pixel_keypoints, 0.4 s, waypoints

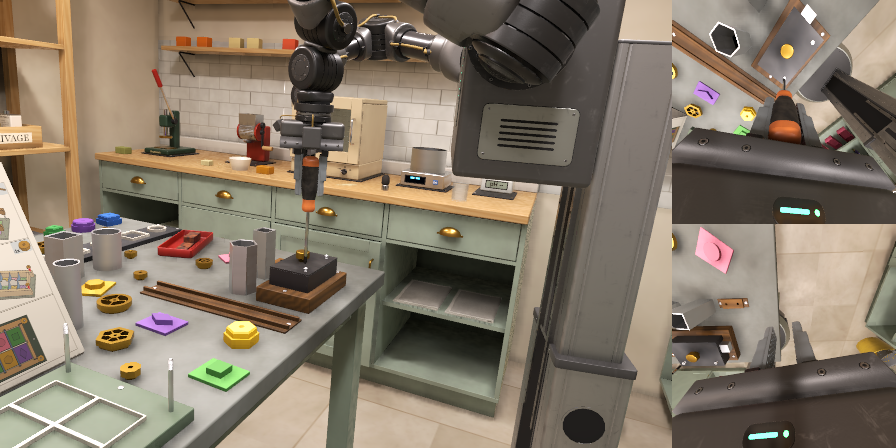R -74 -105 1252, -7 97 24, 21 -22 95, 24. L -49 -65 918, -7 97 25, 100 6 4, 29. Base. Camera 388, 7 -97 -24

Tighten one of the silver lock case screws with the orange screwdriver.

R472363500 L477345500477444508470447492 B500500500
